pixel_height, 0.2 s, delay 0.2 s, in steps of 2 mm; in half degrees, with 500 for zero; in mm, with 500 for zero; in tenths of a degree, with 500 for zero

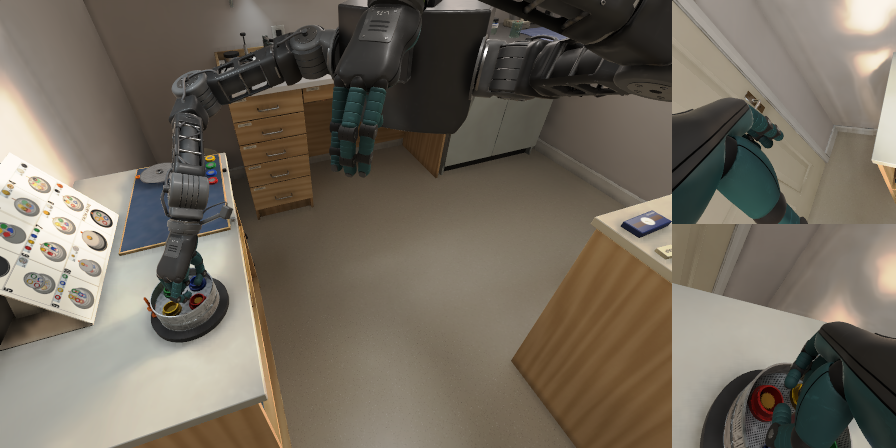R -339 596 457, -1 100 -2, -29 -2 -96, 9, tips 17 30 106, 17 64 108, 6 43 73, -10 40 65. L 23 199 378, 0 100 0, 42 0 91, 96, tips 15 12 123, 21 -106 124, 4 -106 125, -13 -107 122. Base. Camera 1537, -3 67 75, 100 4 0

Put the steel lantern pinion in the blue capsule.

R203259471500483507501t500500500i500499500m500500501r500500501 L360138669 B500500500
